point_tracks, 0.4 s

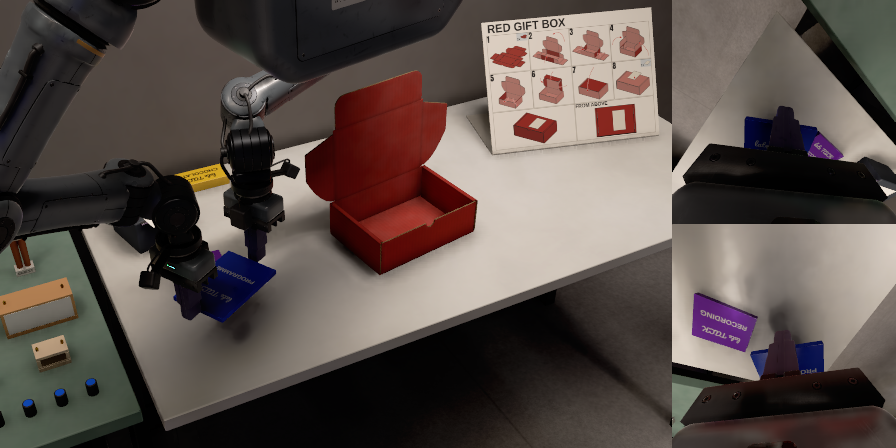R -139 50 1506, 0 82 57, 84 31 -45, 0. L -235 138 1386, 2 80 60, -84 -31 44, 0. Base. Camera 1045, -1 -81 -59
0: (252.0, 194.1, 1.438)
1: (251.2, 249.7, 1.510)
2: (260.3, 253.3, 1.502)
10: (180.0, 250.3, 1.314)
11: (185.3, 305.7, 1.391)
12: (194.7, 310.1, 1.382)
base: (0.000, 0.000, 0.000)

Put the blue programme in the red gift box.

0: (252.4, 193.3, 1.437)
1: (251.0, 249.5, 1.508)
2: (260.1, 253.2, 1.499)
10: (183.3, 247.1, 1.318)
11: (189.4, 301.5, 1.397)
12: (198.8, 305.8, 1.388)
base: (0.010, -0.091, -0.113)
